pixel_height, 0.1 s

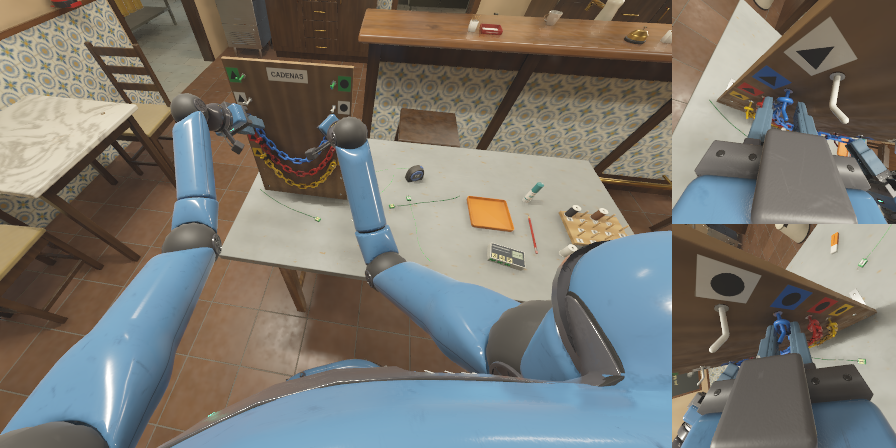R -19 459 653, -22 56 80, 66 69 -29, 20. L -251 458 692, 37 63 68, 86 -51 -1, 32. Base. Camera 782, 0 82 58, 100 0 0

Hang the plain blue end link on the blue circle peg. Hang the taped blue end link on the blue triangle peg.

R329134324500500500520 L254126324500500500508 B500500500
